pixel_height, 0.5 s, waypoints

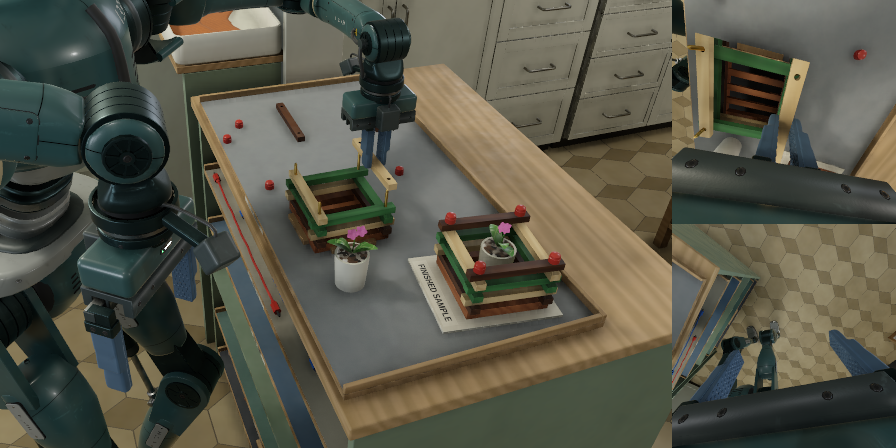R -144 490 467, 0 100 0, -32 0 -95, 110. L 95 646 1024, 0 100 0, 93 0 37, 15. Base. Camera 781, 3 61 79, 100 -5 0

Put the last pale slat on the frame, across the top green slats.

R153329290 L372163122500501499485 B500500499
